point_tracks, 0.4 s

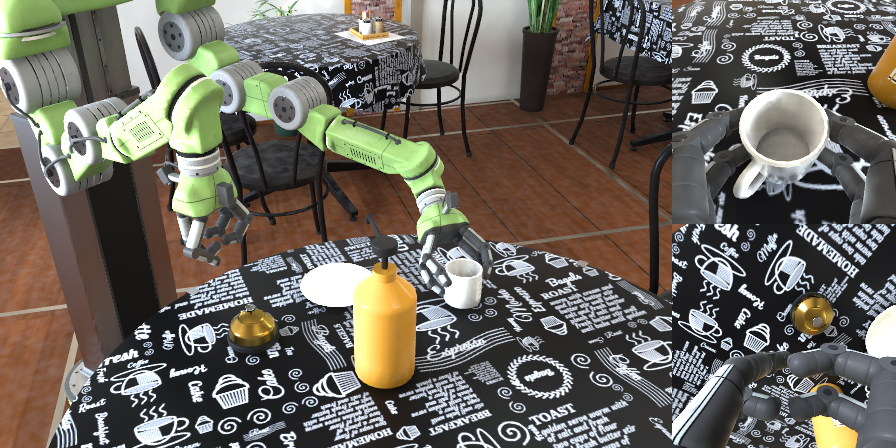R -185 52 1007, 5 87 49, 56 -43 71, 0, tips 0 0 147, 18 12 108, -18 11 108, -18 -11 109. L 226 101 1175, 25 86 -45, -96 16 -22, 55, tips 18 36 146, 18 -36 146, -18 -37 146, -18 36 146. Camera 1491, -4 -87 -50
0: (202.6, 186.4, 0.949)
1: (209.6, 259.9, 1.000)
2: (218.6, 253.8, 1.015)
3: (0.000, 0.000, 0.147)
4: (0.018, 0.012, 0.108)
5: (-0.018, 0.011, 0.108)
6: (-0.018, -0.011, 0.109)
10: (439.9, 221.9, 1.229)
11: (441.9, 283.3, 1.167)
12: (480.7, 275.7, 1.183)
13: (0.018, 0.036, 0.146)
14: (0.018, -0.036, 0.146)
15: (-0.018, -0.037, 0.146)
16: (-0.018, 0.036, 0.146)

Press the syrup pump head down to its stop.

0: (236.4, 154.5, 0.923)
1: (250.3, 234.0, 0.964)
2: (259.1, 228.2, 0.979)
3: (0.000, 0.000, 0.146)
4: (0.018, 0.012, 0.109)
10: (411.2, 199.8, 1.196)
11: (412.0, 261.2, 1.136)
12: (445.4, 256.1, 1.146)
13: (0.018, 0.018, 0.142)
14: (0.018, -0.010, 0.140)
15: (-0.018, -0.011, 0.140)
16: (-0.018, 0.010, 0.140)
